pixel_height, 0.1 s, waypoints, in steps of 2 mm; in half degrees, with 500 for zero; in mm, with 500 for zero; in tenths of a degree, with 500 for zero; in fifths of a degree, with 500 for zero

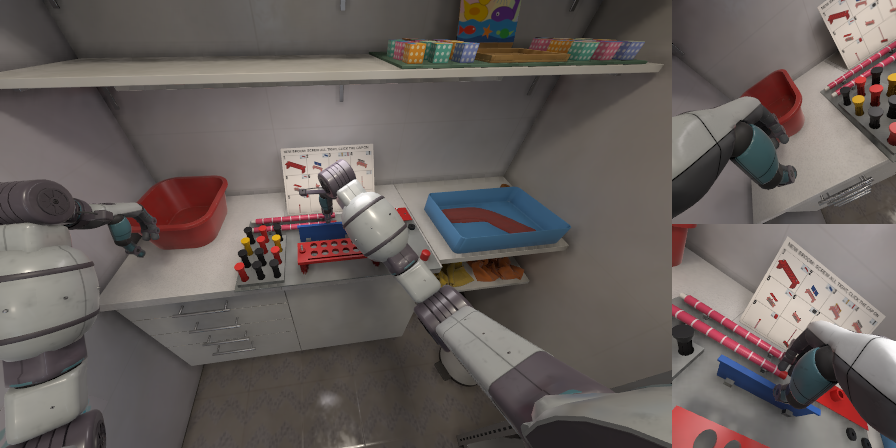R -33 546 657, 0 100 0, -13 0 99, 26, tips 22 35 153, 30 81 154, 6 81 154. L -535 460 430, 0 100 -1, 13 -1 -99, 43, tips 21 -26 153, 30 -89 155, 6 -90 154. Base. Head -8 42. Camera 1551, 0 67 74, 100 0 0

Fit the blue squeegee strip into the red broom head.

R327221486501500500502t500499500i499501500m500501500 L144242545500500500499t500500500i500500500m500500500 B499499500 E502500
